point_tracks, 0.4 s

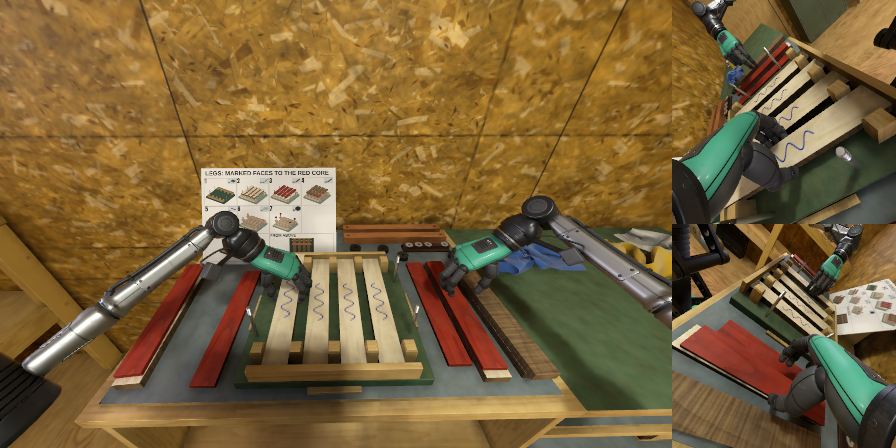R 303 154 529, 0 86 52, -100 1 -2, 52, tips 15 13 124, 23 80 125, 6 81 125, -10 40 66, -21 39 60. L -114 172 531, 3 84 54, -100 2 3, 42, tips 15 -19 124, 21 -75 125, 4 -75 125, -12 -75 122, -28 -70 109. Base. Head 0 26. Camera 872, 0 -86 -52
0: (480.2, 247.7, 0.467)
1: (478.2, 288.1, 0.529)
2: (448.1, 288.5, 0.528)
3: (0.015, 0.013, 0.124)
4: (0.023, 0.080, 0.125)
5: (0.006, 0.081, 0.125)
6: (-0.010, 0.040, 0.066)
7: (-0.021, 0.039, 0.060)
10: (278.4, 257.5, 0.465)
11: (274.1, 295.8, 0.532)
12: (299.8, 295.6, 0.530)
13: (0.015, -0.019, 0.124)
14: (0.021, -0.075, 0.125)
15: (0.004, -0.075, 0.125)
16: (-0.012, -0.075, 0.122)
17: (-0.028, -0.070, 0.109)
base: (0.000, 0.000, 0.000)
head: (0.000, 0.452)

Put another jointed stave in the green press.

0: (480.3, 247.7, 0.467)
1: (478.3, 288.1, 0.529)
2: (448.1, 288.5, 0.528)
6: (-0.011, 0.040, 0.066)
10: (279.9, 261.3, 0.477)
11: (278.1, 299.7, 0.540)
12: (297.4, 299.6, 0.538)
13: (0.017, -0.061, 0.108)
14: (0.021, -0.051, 0.119)
15: (0.004, -0.061, 0.121)
16: (-0.012, -0.070, 0.121)
